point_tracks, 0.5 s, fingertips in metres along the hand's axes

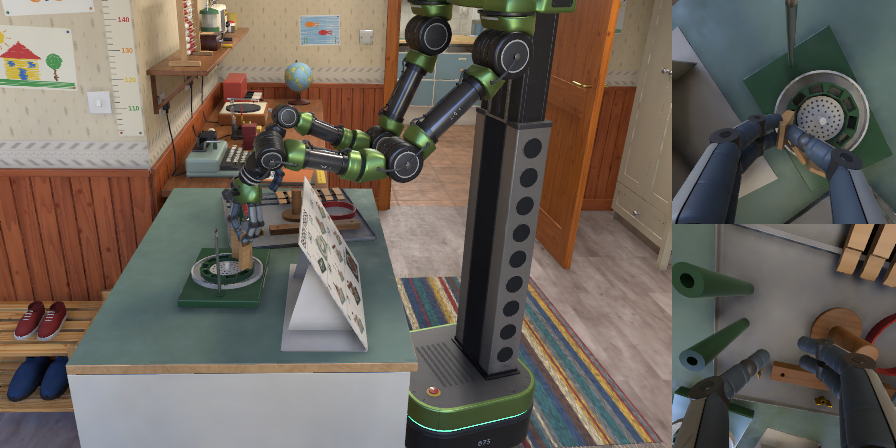R -224 -118 1961, -2 92 39, 85 -19 49, 31, tips 0 -25 145, 12 23 147, -12 24 147. L -233 31 1544, -7 98 19, -82 -17 55, 2, tips 0 9 144, 12 -10 147, -12 -10 147. Base. Camera 790, 2 -92 -39
0: (264.4, 150.1, 1.913)
1: (258.0, 187.4, 1.948)
2: (272.3, 184.9, 1.973)
3 thumb: (0.000, -0.025, 0.145)
4 index: (0.012, 0.023, 0.147)
5 middle: (-0.012, 0.024, 0.147)
10: (245.3, 188.5, 1.521)
11: (239.8, 234.6, 1.550)
12: (246.3, 236.2, 1.538)
13 thumb: (0.000, 0.009, 0.144)
14 index: (0.012, -0.010, 0.147)
15 middle: (-0.012, -0.010, 0.147)
base: (0.000, 0.000, 0.000)

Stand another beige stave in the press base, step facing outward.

0: (264.3, 150.2, 1.913)
1: (258.0, 187.5, 1.948)
2: (272.2, 185.0, 1.973)
3 thumb: (0.000, -0.024, 0.145)
5 middle: (-0.012, 0.024, 0.146)
10: (243.1, 191.6, 1.531)
11: (237.9, 237.5, 1.559)
12: (243.6, 238.9, 1.548)
13 thumb: (0.000, -0.013, 0.132)
14 index: (0.012, 0.014, 0.134)
15 middle: (-0.012, 0.012, 0.135)
